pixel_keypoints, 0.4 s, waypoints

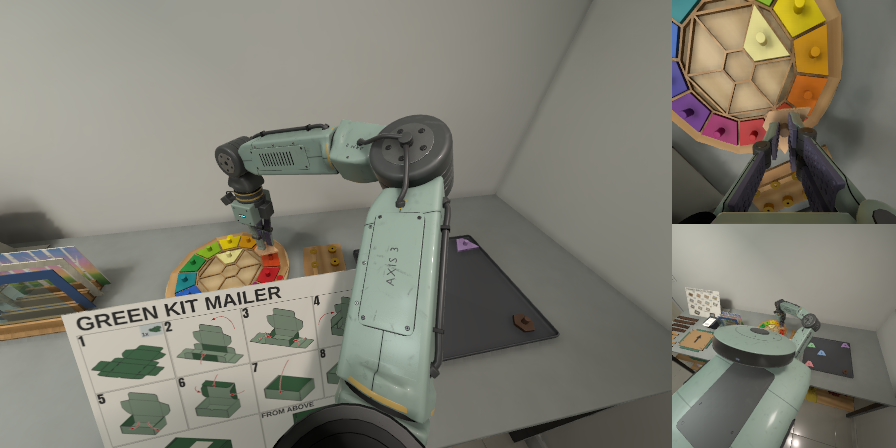R -200 49 651, 1 77 64, 34 -60 72, 10. Base. Camera 1342, 0 -77 -64

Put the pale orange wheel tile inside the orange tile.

R394481515404535520408529509 B500500500
